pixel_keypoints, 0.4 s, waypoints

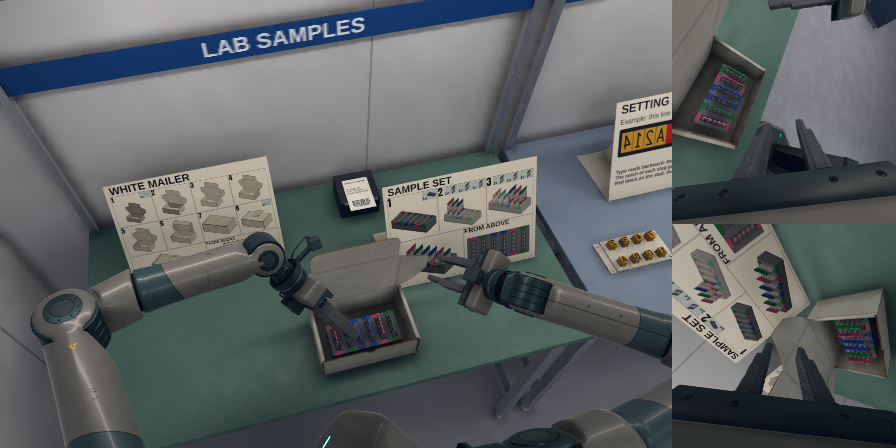R 236 103 1218, -50 -11 86, -43 89 -13, 40. L 20 222 1114, 61 64 47, 53 11 -84, 40. Base. Camera 1292, -2 -58 -81

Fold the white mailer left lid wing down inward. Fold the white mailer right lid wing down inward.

R637527502606531509604567496 L440556470489614457476606462 B500500500
